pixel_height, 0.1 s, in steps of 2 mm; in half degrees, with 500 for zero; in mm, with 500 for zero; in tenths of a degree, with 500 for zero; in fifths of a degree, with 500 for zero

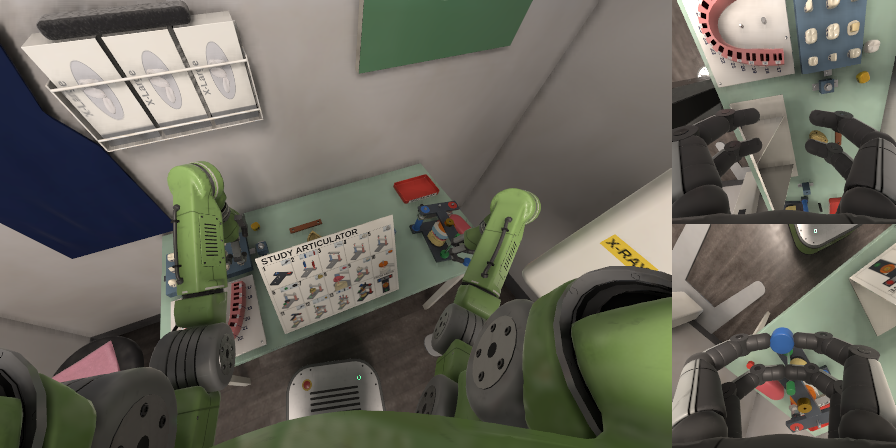R 396 678 340, 0 100 1, -96 0 28, 18, tips 19 -19 130, 18 15 131, -18 7 127, -18 -6 127. L -270 598 334, 0 100 0, -16 0 99, 49, tips 18 32 130, 18 -32 131, -18 -32 130, -18 32 131. Base. Head -7 56. Camera 1666, 0 82 57, 100 0 0

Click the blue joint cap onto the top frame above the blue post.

R464257493500500500485t500509496i500486494m500496497r500504497 L238246533500500500500i500500500m500500500r500500500 B529490526
